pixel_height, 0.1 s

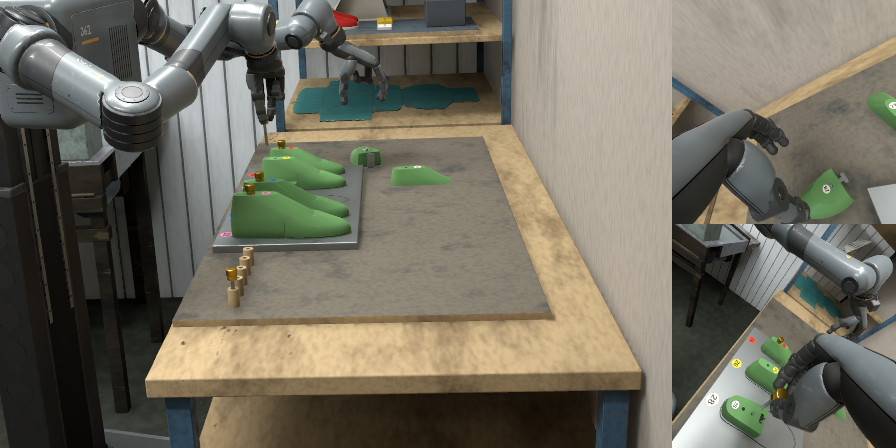R -162 421 1921, 0 100 0, 13 0 99, 8, tips 16 32 123, 25 59 125, 6 55 124, -14 43 56. L 42 463 2256, 0 100 0, -96 0 -28, 71, tips 17 -3 124, 28 -90 125, 6 -91 125, -13 -40 67. Base. Camera 634, -1 32 95, 100 4 0

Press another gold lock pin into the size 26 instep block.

R267107212501494500492t502515495i499490496m500495498r500499500 L362096171500500500499t499499500i500500500m500501500r500500500 B500500500
